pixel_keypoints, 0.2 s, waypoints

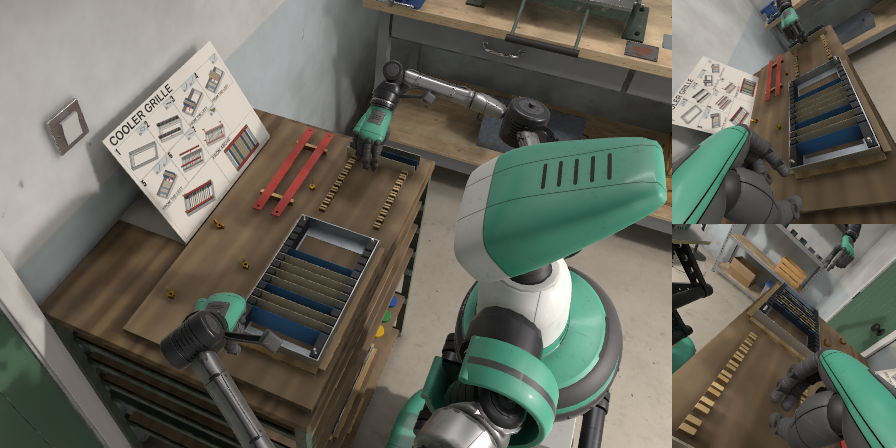R 91 -149 1464, -10 79 61, -39 53 -75, 7, tips 15 36 124, 24 58 125, 6 58 125, -10 40 66, -22 39 59. L -166 192 998, 1 62 79, -8 79 -61, 12, tips 15 -28 124, 15 -66 126, 7 -44 74, -10 -40 66, -21 -39 60. Base. Camera 1080, 1 -66 -75

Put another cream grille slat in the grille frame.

R547332515544387520540398518t500500500i500500500m500500500r500499499l500500500 L391613500400683499403653502t500500500i500500500m500500500r500500500l500500500 B500500500
